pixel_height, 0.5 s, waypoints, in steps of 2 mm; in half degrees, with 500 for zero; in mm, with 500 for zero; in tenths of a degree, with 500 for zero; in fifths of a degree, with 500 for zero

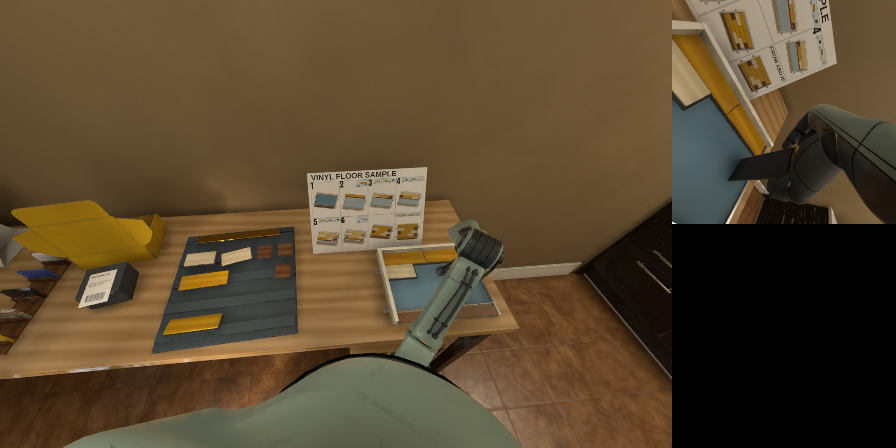R 407 639 447, 56 83 5, -9 0 100, 33, tips 19 20 148, 19 91 150, 8 53 77, -14 51 69. Base. Head 23 49. Camera 1655, 0 75 66, 100 0 0

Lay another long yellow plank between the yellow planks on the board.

R435264479498500527485t501507499i501494499m500500500r500500500 B500500500
